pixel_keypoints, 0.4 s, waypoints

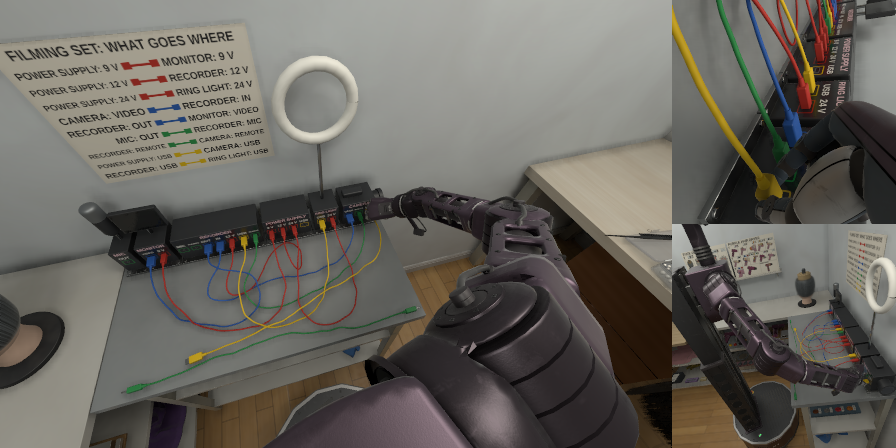R 113 -28 835, -14 2 99, -98 12 -14, 5, tips 12 25 105, 14 48 105, 6 38 53, -8 36 47, -18 35 43. Base. Head -35 52. Camera 702, 0 -62 -79

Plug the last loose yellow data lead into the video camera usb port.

R544480508535484506531484508t508537481i507468480m500500500r500500500l501500501 B500500500 E500500
